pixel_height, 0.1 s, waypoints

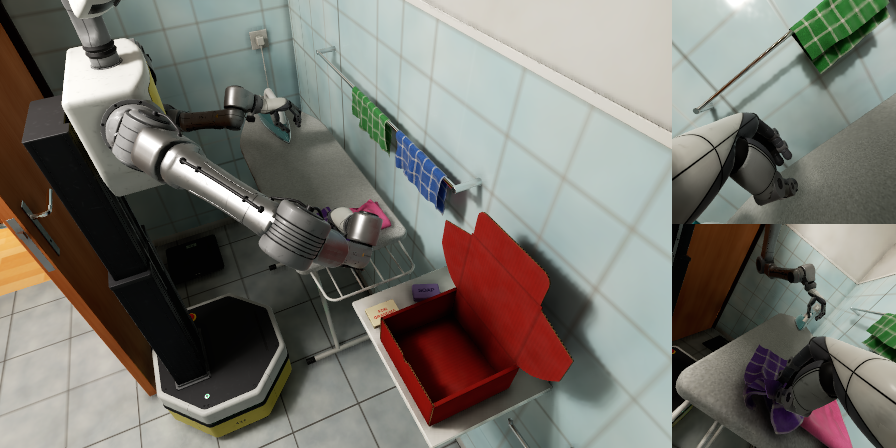R -50 920 886, -11 96 24, -40 -26 88, 0, tips 18 47 133, 25 61 136, 6 59 135, -11 55 132. L -210 840 1386, 34 93 15, -86 37 -36, 27, tips 15 -29 134, 25 -72 135, 7 -72 135, -11 -73 131. Base. Camera 999, -4 70 71, 100 6 0

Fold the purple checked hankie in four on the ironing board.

R336237073501500500501t501516493i498486495m500496498r500501500 L291125159500500500501t500500500m500500500r500500500 B500501500
